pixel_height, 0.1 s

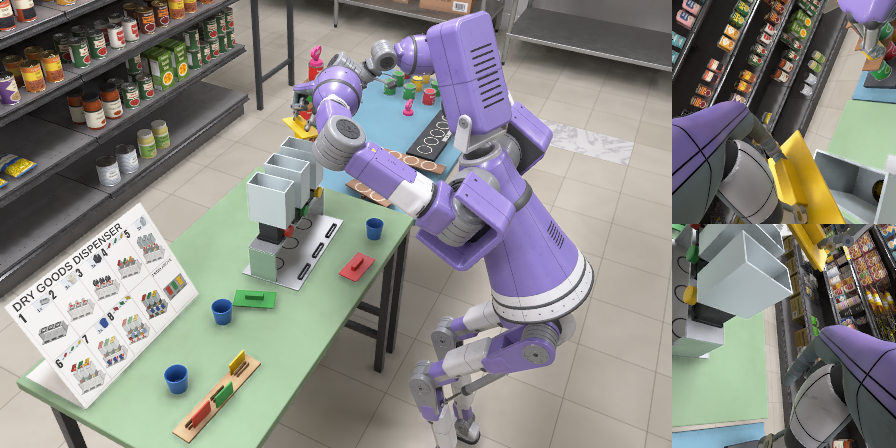R 36 938 1701, -18 92 34, -88 0 -47, 38, tips 15 10 125, 15 83 126, 6 44 74, -10 40 66. L -73 865 1507, -31 93 -17, 56 4 -83, 29, tips 15 -16 124, 15 -75 125, 7 -45 63, -10 -43 55. Base. Camera 1248, 2 63 78, 100 -3 0

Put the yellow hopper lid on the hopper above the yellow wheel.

R339110310500500500499t499500500i500500500m500500500r500500499 L301120378500472501485t501486498i501515497m500500500r500501500
